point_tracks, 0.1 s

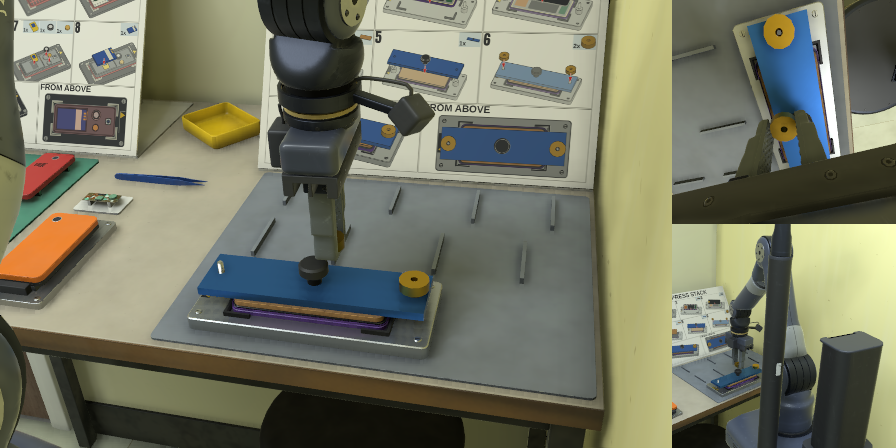R -6 11 703, 6 85 53, -20 53 -82, 25. Base. Camera 458, -6 -85 -53
0: (320.6, 116.1, 0.639)
1: (333.9, 222.3, 0.721)
2: (323.9, 248.7, 0.684)
base: (0.000, 0.000, 0.000)

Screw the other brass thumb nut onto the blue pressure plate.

0: (270.9, 116.5, 0.645)
1: (281.3, 229.1, 0.717)
2: (285.6, 240.1, 0.701)
